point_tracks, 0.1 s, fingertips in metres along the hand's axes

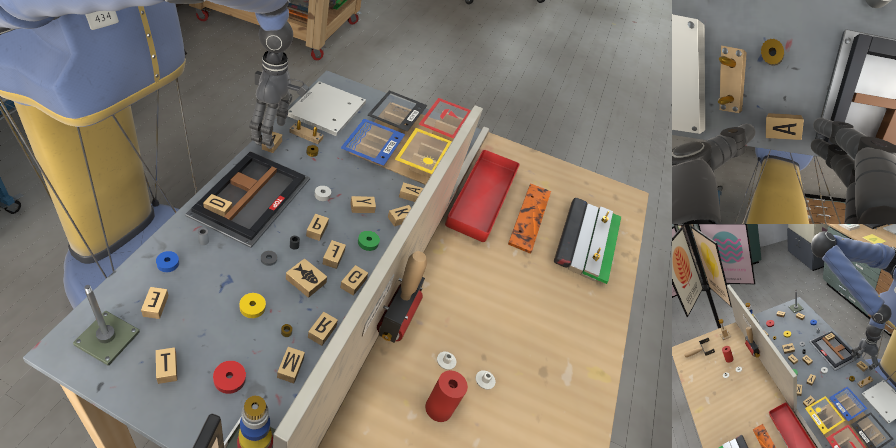R -163 -245 1406, -11 67 73, -36 66 -66, 75, tips 0 -50 177, 15 48 178, -15 48 178. Base. Camera 938, 11 -67 -73
0: (273.3, 88.6, 1.319)
1: (280.0, 118.4, 1.438)
2: (263.8, 138.4, 1.375)
3 thumb: (0.000, -0.050, 0.177)
4 index: (0.015, 0.048, 0.178)
5 middle: (-0.015, 0.048, 0.178)
base: (0.000, 0.000, 0.000)

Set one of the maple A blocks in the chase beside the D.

0: (272.7, 93.0, 1.328)
1: (278.6, 123.2, 1.444)
2: (264.2, 141.2, 1.388)
3 thumb: (0.000, -0.045, 0.177)
4 index: (0.015, 0.043, 0.178)
5 middle: (-0.015, 0.044, 0.178)
